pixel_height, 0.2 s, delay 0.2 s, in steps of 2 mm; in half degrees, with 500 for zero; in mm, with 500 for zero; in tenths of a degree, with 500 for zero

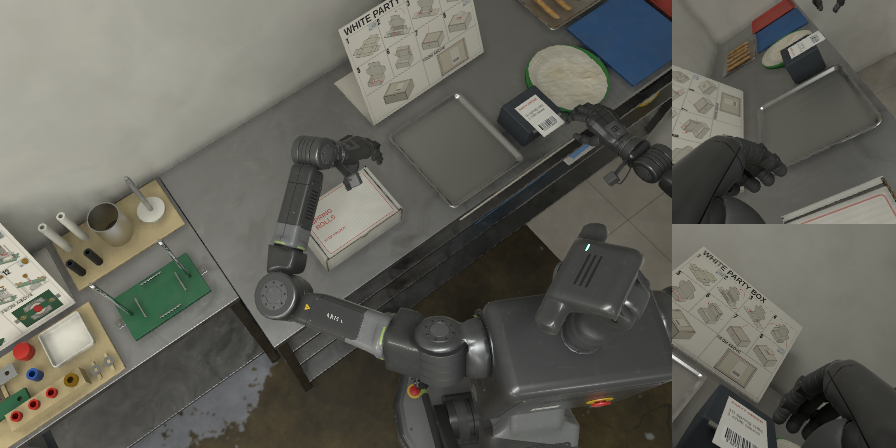R 542 1303 830, -35 79 51, -45 -62 64, 30, tips 15 24 124, 21 69 125, 4 70 125, -13 70 122, -28 72 109. L 3 1246 686, 10 99 -5, -71 3 -70, 84, tips 15 2 124, 21 -96 126, 4 -96 126, -12 -97 122, -27 -97 106. Base. Camera 2261, -5 91 40, 100 5 0

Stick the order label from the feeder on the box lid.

R566135458527500520499t500500500i500500500m500500500r500500500l500500500 L362172507500500500499t500500500i500500500r500500500l500500500 B500500500
